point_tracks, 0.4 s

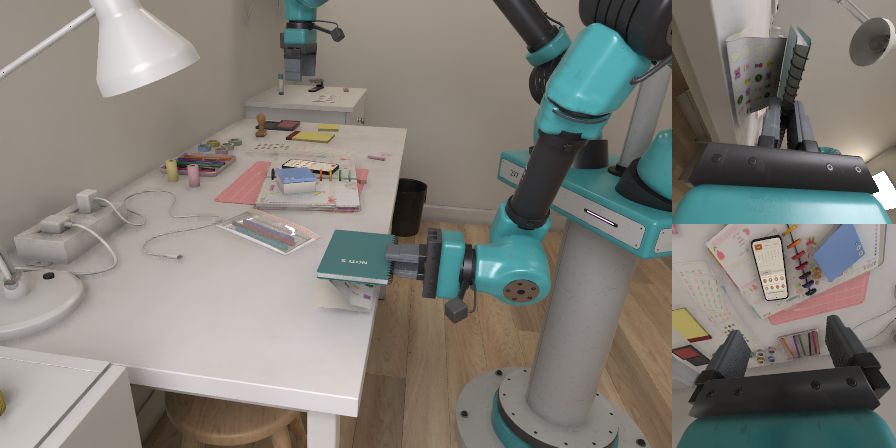R -87 -374 1214, -2 91 41, -27 38 -88, 94. L 88 55 760, -99 -9 14, 2 -92 -40, 13. Camera 420, 2 -91 -41
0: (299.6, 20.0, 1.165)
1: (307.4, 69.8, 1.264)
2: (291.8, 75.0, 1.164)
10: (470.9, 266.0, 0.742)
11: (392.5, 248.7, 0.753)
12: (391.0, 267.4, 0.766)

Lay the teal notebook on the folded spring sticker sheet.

0: (299.6, 20.0, 1.165)
1: (307.4, 69.8, 1.264)
2: (291.9, 75.0, 1.164)
10: (465.9, 292.2, 0.762)
11: (389.5, 276.2, 0.774)
12: (388.3, 291.5, 0.785)
